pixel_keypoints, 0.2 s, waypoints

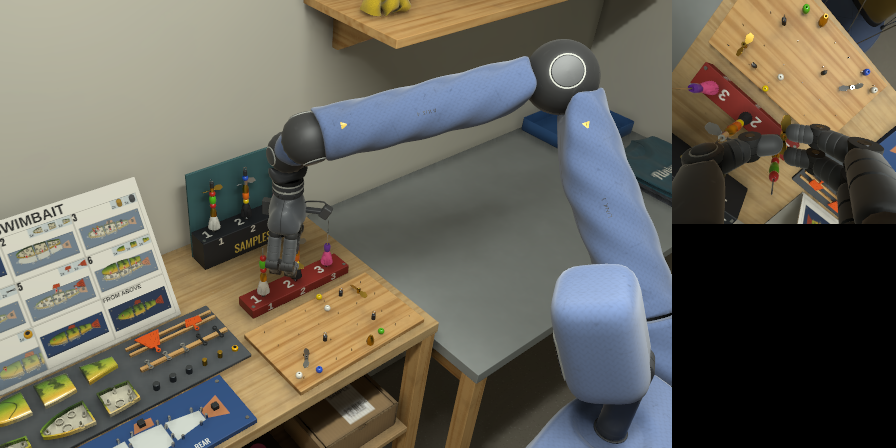R -98 83 1455, -4 81 59, -20 57 -80, 2, tips 0 -13 158, 15 11 160, -15 11 160. Base. Camera 1937, 5 -81 -59

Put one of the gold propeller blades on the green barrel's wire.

R439471493440540492441547496t500502499i500498499m500499500 B500500500
